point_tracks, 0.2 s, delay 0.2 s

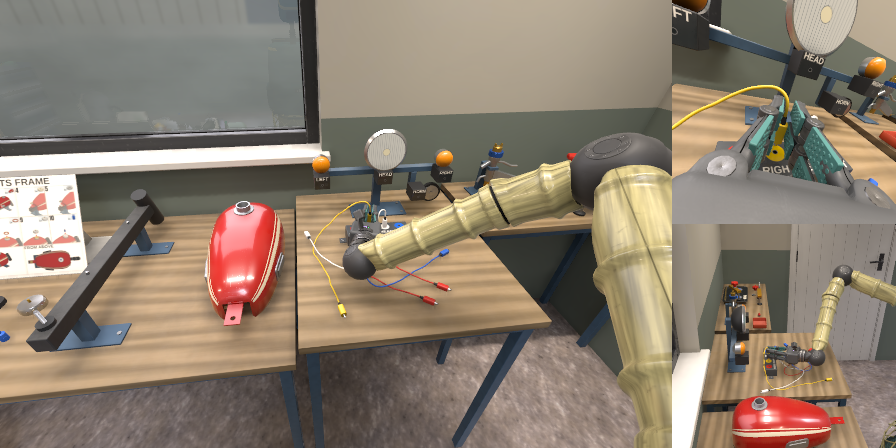R 104 -30 911, 19 -52 83, 98 11 -16, 12. Camera 592, 0 -82 -57
0: (364.4, 235.2, 0.811)
1: (363.5, 212.8, 0.913)
2: (374.0, 213.9, 0.908)

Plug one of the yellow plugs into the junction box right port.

0: (365.0, 238.4, 0.816)
1: (366.0, 216.0, 0.918)
2: (372.5, 216.7, 0.914)
